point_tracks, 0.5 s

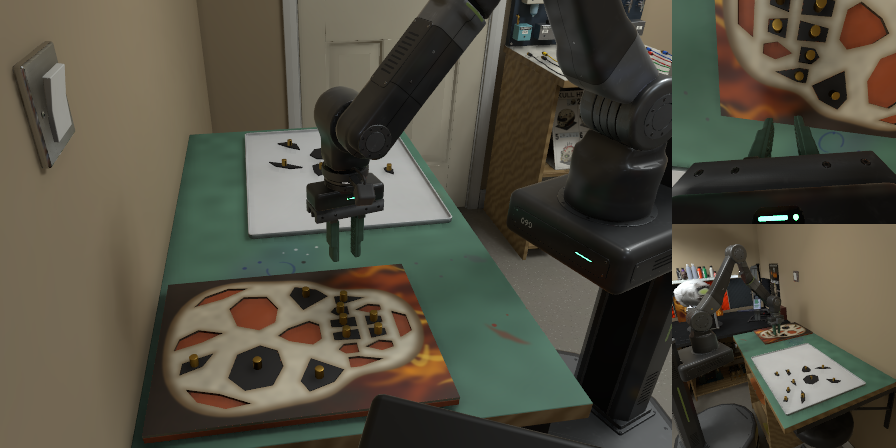R 14 43 915, 0 86 50, -93 19 -32, 26. Base. Camera 571, 0 -86 -51
0: (344.3, 182.4, 0.855)
1: (357.1, 246.4, 0.923)
2: (330.6, 252.3, 0.908)
base: (0.000, 0.000, 0.000)

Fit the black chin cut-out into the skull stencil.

0: (352.0, 144.6, 0.978)
1: (363.6, 204.0, 1.044)
2: (339.1, 207.0, 1.035)
